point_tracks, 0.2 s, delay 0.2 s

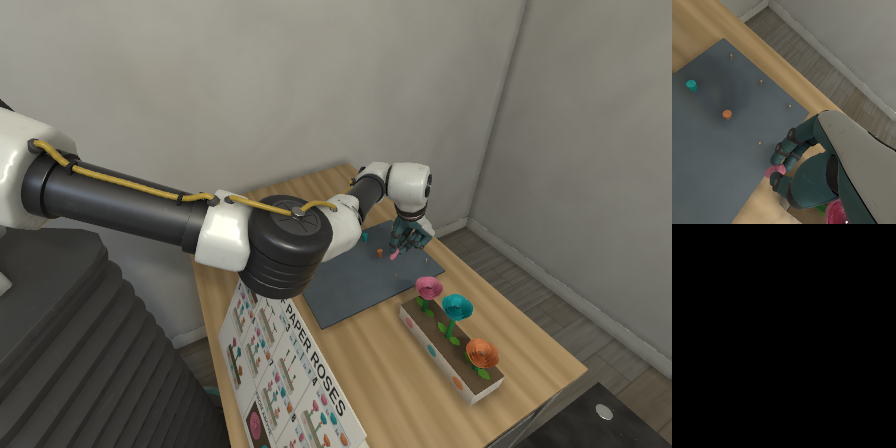R 148 59 775, -32 80 51, 76 -10 64, 6, tips 15 37 123, 24 56 125, 6 58 124, -10 43 56, -22 42 51. Base. Camera 697, -5 -77 -63
0: (418.4, 206.7, 0.713)
1: (392.4, 248.1, 0.766)
2: (399.2, 246.4, 0.783)
3: (0.015, 0.037, 0.123)
4: (0.024, 0.056, 0.125)
5: (0.006, 0.058, 0.124)
6: (-0.010, 0.043, 0.056)
7: (-0.022, 0.042, 0.051)
base: (0.000, 0.000, 0.000)

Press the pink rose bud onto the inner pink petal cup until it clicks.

0: (430.6, 209.0, 0.678)
1: (397.8, 247.8, 0.738)
2: (405.0, 249.7, 0.745)
3: (0.017, 0.057, 0.116)
4: (0.021, 0.045, 0.120)
5: (0.006, 0.049, 0.119)
6: (-0.011, 0.044, 0.055)
7: (-0.021, 0.041, 0.051)
base: (0.000, 0.000, -0.001)
